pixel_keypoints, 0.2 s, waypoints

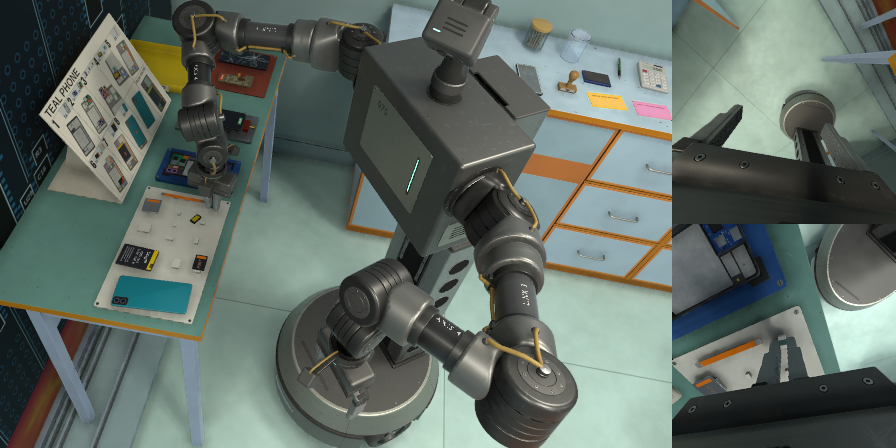R -316 -49 1512, -15 62 77, 94 32 -7, 11. L 1 278 1037, -15 62 77, -46 -74 50, 110. Base. Camera 2011, 15 -62 -77

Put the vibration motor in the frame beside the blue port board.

R376413494373460494381464495 L511688501 B500500500
